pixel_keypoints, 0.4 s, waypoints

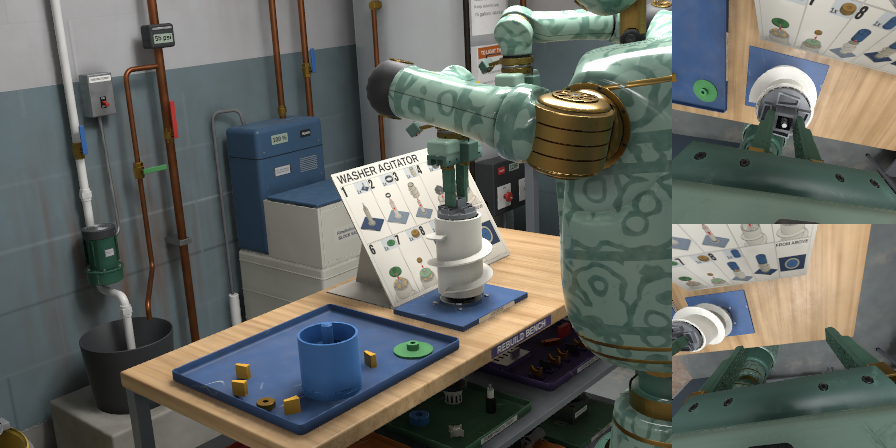R 386 -200 1801, 8 96 25, 62 -25 75, 110. L 233 -50 1647, 7 96 26, 70 -23 67, 26. Base. Camera 613, -8 -96 -25

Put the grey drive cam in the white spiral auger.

R679273500 L616378502622466497615470507 B500499500
